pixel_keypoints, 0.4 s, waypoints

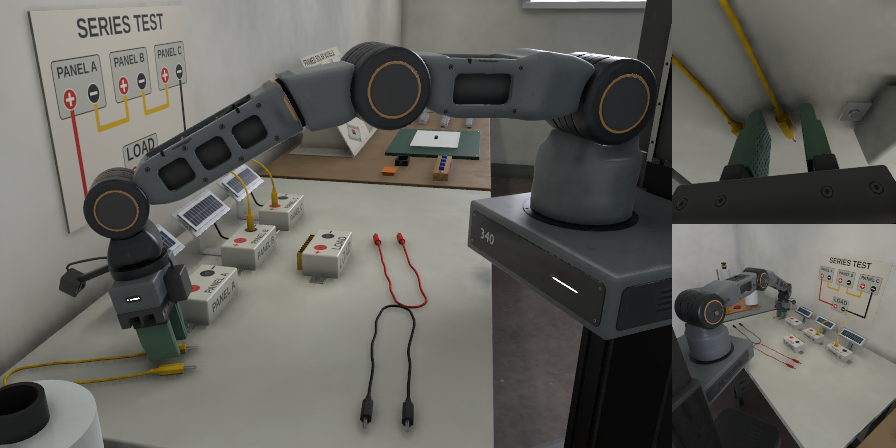R -214 147 752, 19 92 36, -1 -36 93, 30. Base. Camera 427, -1 -93 -36

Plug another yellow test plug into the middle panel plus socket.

R303556505327698505336666504
